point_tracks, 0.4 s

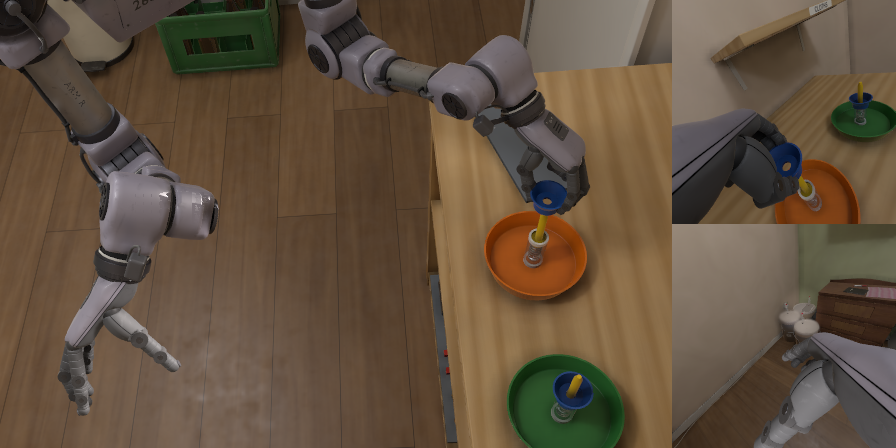R -257 194 912, 38 87 31, -92 40 -2, 96, tips 15 -12 123, 26 105 124, 5 106 125, -16 106 122, -40 102 103. L 325 -38 1142, 4 74 67, -87 -30 38, 31, tips 15 -24 123, 23 -71 125, 5 -69 125, -12 -43 56, -28 -40 51. Base. Camera 1132, -8 -56 -82
0: (78.7, 299.2, 0.874)
1: (169.4, 362.3, 0.913)
2: (82.4, 400.5, 0.911)
3: (0.015, -0.012, 0.123)
4: (0.026, 0.105, 0.124)
5: (0.005, 0.106, 0.125)
6: (-0.016, 0.106, 0.122)
7: (-0.040, 0.102, 0.103)
10: (558.7, 133.7, 1.062)
11: (530.0, 193.4, 1.152)
12: (562.4, 202.8, 1.132)
13: (0.015, -0.024, 0.123)
14: (0.023, -0.071, 0.125)
15: (0.005, -0.069, 0.125)
16: (-0.012, -0.043, 0.056)
17: (-0.028, -0.040, 0.051)
base: (0.000, 0.000, 0.000)

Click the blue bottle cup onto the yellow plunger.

0: (78.6, 299.0, 0.875)
1: (169.3, 362.0, 0.913)
2: (82.4, 400.2, 0.911)
10: (559.3, 140.4, 1.065)
11: (534.9, 200.4, 1.152)
12: (557.4, 207.6, 1.138)
13: (0.023, -0.075, 0.096)
14: (0.020, -0.041, 0.114)
15: (0.005, -0.042, 0.112)
17: (-0.027, -0.040, 0.051)
